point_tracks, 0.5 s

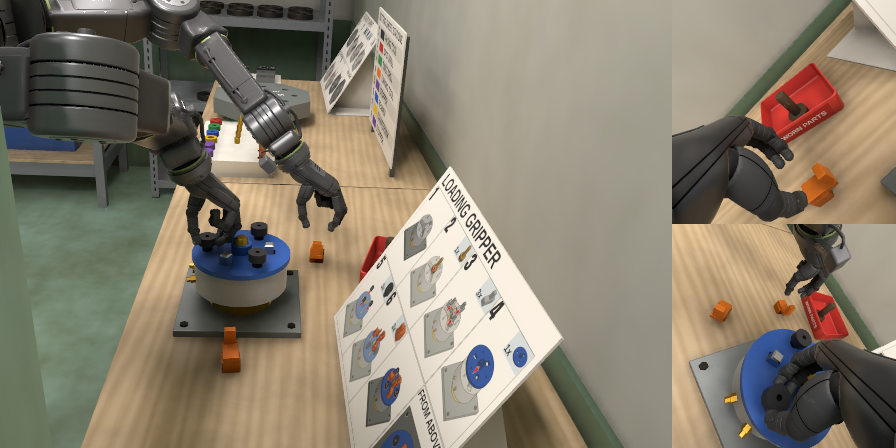R -197 21 1016, -23 91 33, 84 1 55, 21, tips 12 23 104, 20 58 105, 5 56 104, -8 34 49, -18 33 45. L -30 -1 1192, -7 90 43, -100 -7 -2, 32, tips 13 -17 104, 20 -61 105, 6 -62 105, -8 -34 56, -18 -33 50. Base. Camera 1447, 7 -90 -43
0: (220.4, 162.8, 0.976)
1: (193.9, 236.7, 1.004)
2: (219.4, 236.7, 1.027)
3: (0.012, 0.023, 0.104)
4: (0.020, 0.058, 0.105)
5: (0.005, 0.056, 0.104)
6: (-0.008, 0.034, 0.049)
7: (-0.018, 0.033, 0.045)
10: (322.2, 159.5, 1.140)
11: (303.8, 221.3, 1.191)
12: (332.5, 223.2, 1.192)
13: (0.013, -0.017, 0.104)
14: (0.020, -0.061, 0.105)
15: (0.006, -0.062, 0.105)
16: (-0.008, -0.034, 0.056)
17: (-0.018, -0.033, 0.050)
base: (0.000, 0.000, 0.000)

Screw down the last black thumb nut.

0: (218.2, 160.8, 0.981)
1: (193.9, 236.7, 1.003)
2: (218.8, 234.3, 1.034)
3: (0.011, 0.021, 0.104)
4: (0.020, 0.059, 0.105)
5: (0.005, 0.058, 0.104)
6: (-0.008, 0.033, 0.050)
10: (322.1, 159.4, 1.141)
11: (303.5, 221.1, 1.192)
12: (332.6, 223.1, 1.193)
16: (-0.008, -0.033, 0.055)
17: (-0.017, -0.033, 0.050)
